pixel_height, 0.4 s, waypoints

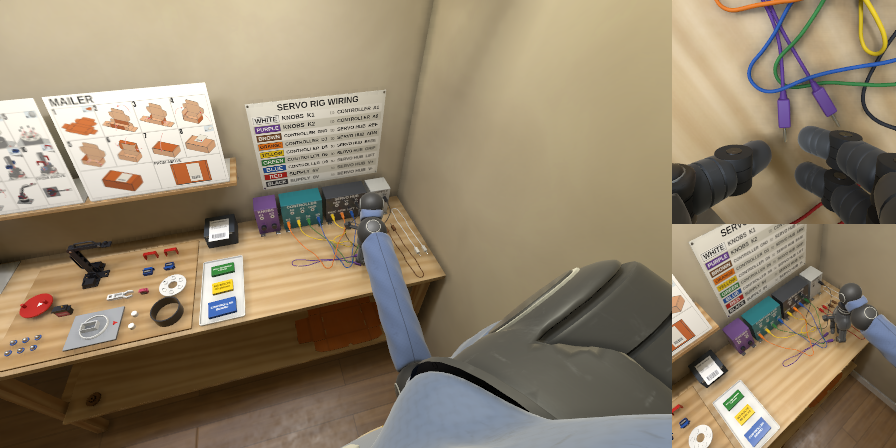R 109 884 705, 0 100 0, 42 0 91, 19, tips 0 -21 177, 15 20 178, -15 20 178. Base. Head -34 45. Camera 944, 0 71 70, 100 0 0

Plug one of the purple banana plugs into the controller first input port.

R360255057500490499499t500500500i500500500m500500500 B500500500 E501500
